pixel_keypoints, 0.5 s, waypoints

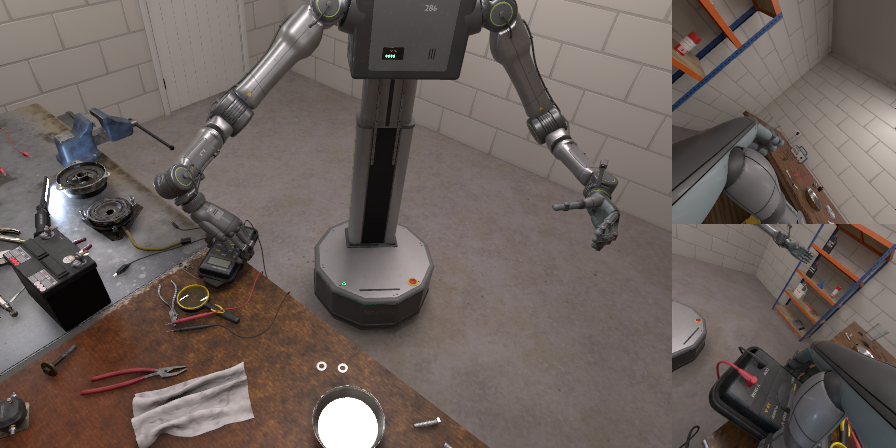R -301 67 1282, -4 74 67, 96 20 -17, 100, tips 17 -1 148, 25 116 149, 5 117 149, -15 115 144, -32 109 129. L 635 -10 1194, -92 25 -32, -40 -53 75, 114, tips 18 13 147, 25 -124 148, 5 -124 149, -15 -125 145, -33 -123 122. Camera 1843, 4 -75 -66

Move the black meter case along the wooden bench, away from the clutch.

R397465444385509449420525445t500541498i499476502m501490501r501495501l499505498 L772477500720474500760514500
